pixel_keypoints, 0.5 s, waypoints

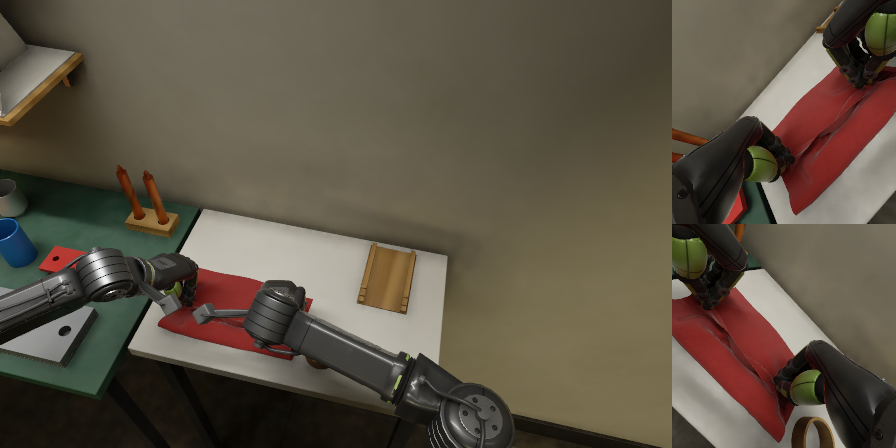R -113 183 878, -4 67 74, -1 -74 67, 0, tips 15 45 123, 22 53 126, 3 49 126, -13 47 122, -28 49 109. L -284 144 903, -4 67 74, -48 64 -60, 0, tips 13 -47 122, 21 -45 124, 3 -50 127, -13 -47 121, -28 -49 109. Base. Camera 1666, 3 -65 -76

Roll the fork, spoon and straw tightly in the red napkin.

R436585511439654502441627517t500483502i500513499m502516500r501514500l500517500 L340549510347617503361596515t502519502i500485502m501484500r500482501l500484500 B500500500
